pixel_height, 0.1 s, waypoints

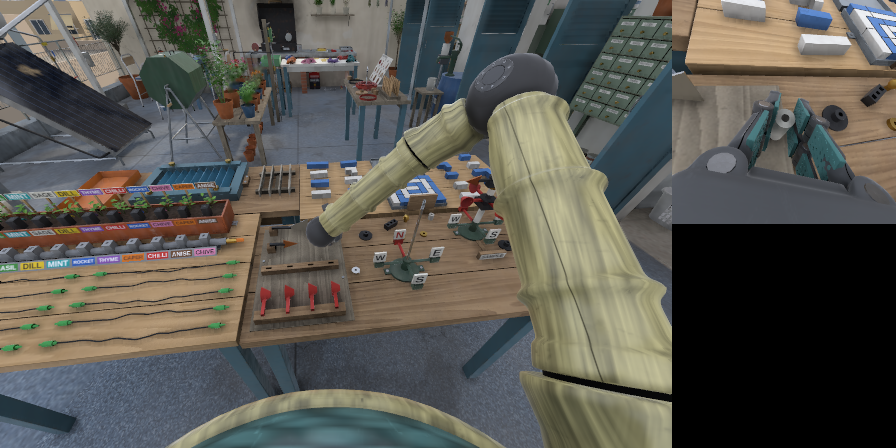R -1 615 667, 17 64 75, 97 1 -24, 21. Base. Camera 677, 0 66 75, 100 0 0

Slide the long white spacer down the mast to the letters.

R336222095500501500494 B500500500
